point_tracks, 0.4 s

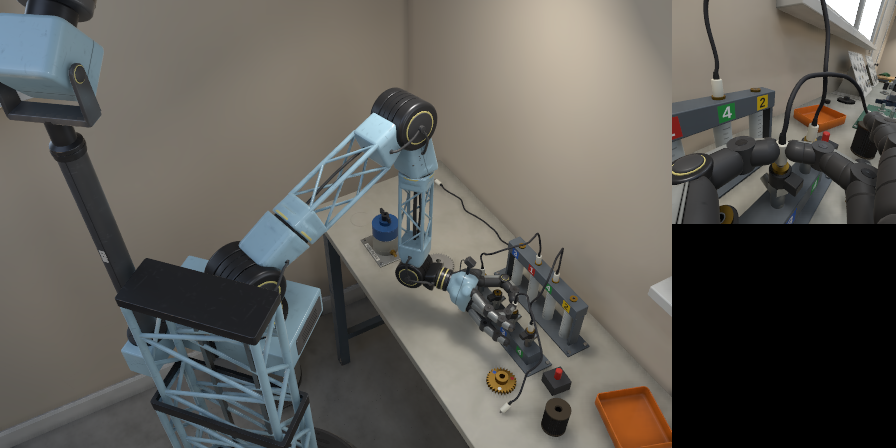R 456 207 1743, 90 32 -30, -44 63 -64, 4, tips 0 -17 157, 30 95 176, 0 11 160, -30 95 176. Base. Camera 1523, -7 -71 -70
0: (469.4, 287.7, 1.780)
1: (515.9, 301.0, 1.751)
2: (513.2, 307.8, 1.735)
3: (0.000, -0.017, 0.157)
4: (0.030, 0.095, 0.176)
5: (0.000, 0.011, 0.160)
6: (-0.030, 0.095, 0.176)
base: (0.000, 0.000, 0.000)

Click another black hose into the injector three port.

0: (469.1, 290.6, 1.787)
1: (515.1, 304.4, 1.757)
2: (513.0, 310.0, 1.744)
3: (0.000, 0.005, 0.143)
5: (0.000, -0.023, 0.133)
